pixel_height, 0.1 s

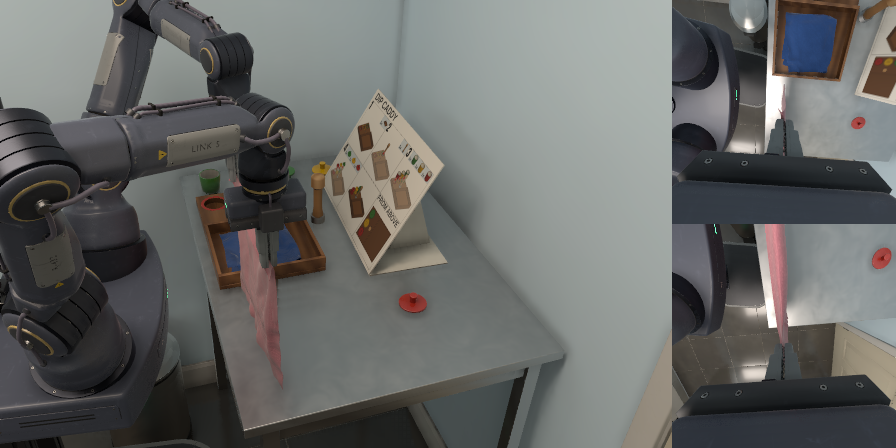R -91 590 777, 0 100 0, 95 0 31, 2. L -173 589 1031, 0 100 0, 95 0 31, 2. Base. Camera 900, 1 56 83, 100 -2 0

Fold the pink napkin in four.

R267257311500500500501 L235173311500500500498 B500500500
